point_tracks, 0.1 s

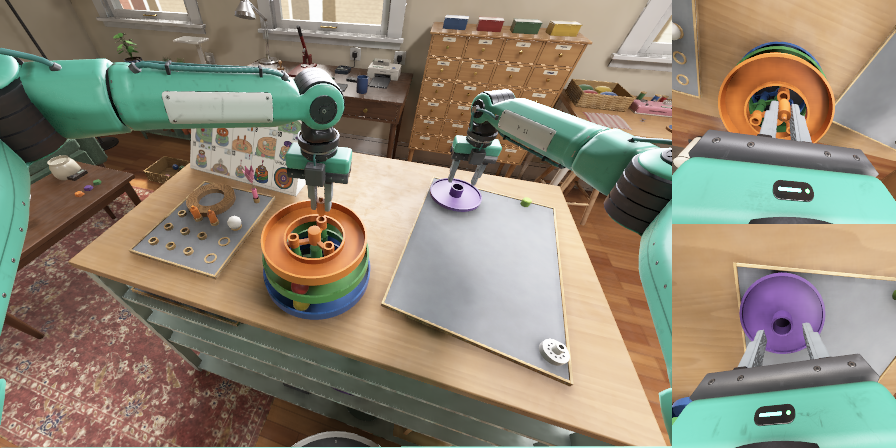R 367 -131 797, -1 69 72, 98 15 -13, 54. L -30 -42 562, -1 70 72, 98 13 -12, 17. Base. Camera 560, 0 -70 -71
0: (477.3, 140.3, 0.711)
1: (448.4, 176.4, 0.802)
2: (474.9, 179.6, 0.792)
10: (318.1, 150.4, 0.477)
11: (329.1, 203.5, 0.560)
12: (311.2, 201.3, 0.565)
base: (0.000, 0.000, 0.000)

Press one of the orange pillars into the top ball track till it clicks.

0: (477.2, 140.4, 0.711)
1: (448.3, 176.4, 0.802)
2: (474.8, 179.6, 0.793)
10: (317.9, 150.3, 0.477)
11: (324.8, 203.0, 0.561)
12: (315.1, 201.7, 0.564)
